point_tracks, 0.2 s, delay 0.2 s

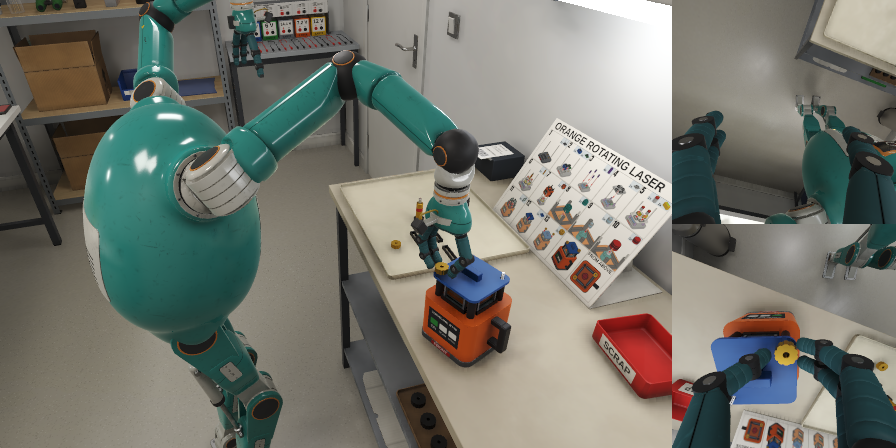R 203 77 932, 3 83 55, -61 -42 67, 28, tips 0 -23 145, 12 22 146, -12 22 147. L -238 -438 1364, 3 83 55, 51 46 -73, 126, tips 0 75 145, 12 -74 147, -12 -74 147. Base. Camera 772, -3 -83 -55
0: (448.2, 209.9, 0.866)
1: (452.0, 269.9, 0.916)
2: (433.0, 257.9, 0.948)
3: (0.000, -0.023, 0.145)
4: (0.012, 0.022, 0.146)
5: (-0.012, 0.022, 0.147)
10: (242.8, 18.3, 1.298)
11: (259.2, 70.7, 1.311)
12: (239.0, 58.6, 1.417)
13: (0.000, 0.075, 0.145)
14: (0.012, -0.074, 0.147)
15: (-0.012, -0.074, 0.147)
base: (0.000, 0.000, 0.000)

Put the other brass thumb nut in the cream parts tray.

0: (447.3, 210.1, 0.866)
1: (440.4, 271.8, 0.913)
2: (442.4, 256.6, 0.951)
4: (0.012, 0.021, 0.146)
10: (242.8, 18.3, 1.298)
11: (259.2, 70.7, 1.311)
12: (239.1, 58.6, 1.417)
